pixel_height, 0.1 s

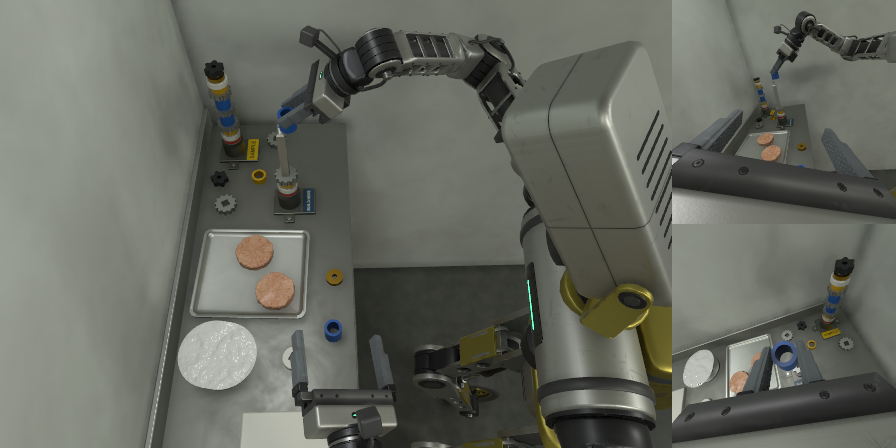R -90 632 654, -74 67 7, 10 1 100, 32. L 1 665 237, -14 7 99, 90 41 10, 110. Base. Camera 930, 0 84 55, 100 0 0

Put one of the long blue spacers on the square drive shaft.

R277106298500501501468 L337342265 B500500500
